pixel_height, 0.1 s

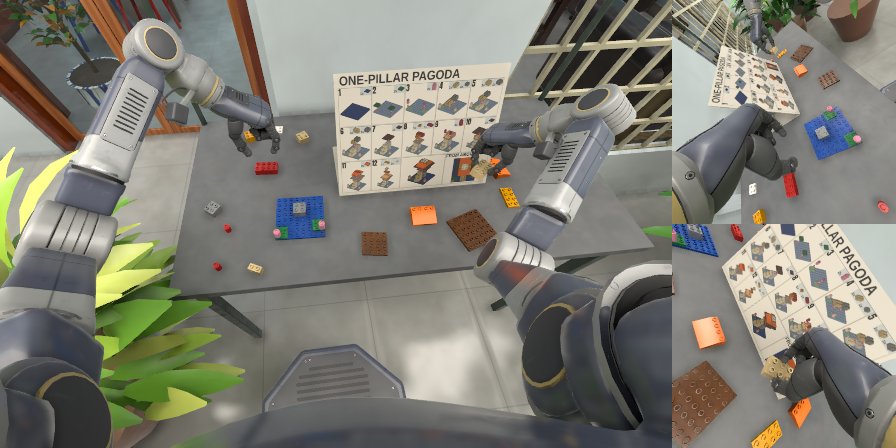R 360 523 475, 1 100 0, -70 1 72, 15, tips 15 26 124, 15 66 125, 6 45 63, -10 42 56, -22 42 51. L -162 442 446, -1 100 0, -99 -1 -16, 23, tips 15 -20 124, 15 -73 126, 6 -43 74, -10 -40 66, -22 -39 59. Base. Camera 644, 0 86 51, 100 0 0

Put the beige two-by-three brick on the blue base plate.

R457159127501488500485t502526492i504475491m500500500r500500500l501500500 L259149202500499500501t500499500i500501500m500500500r500500500l500500500 B500500500
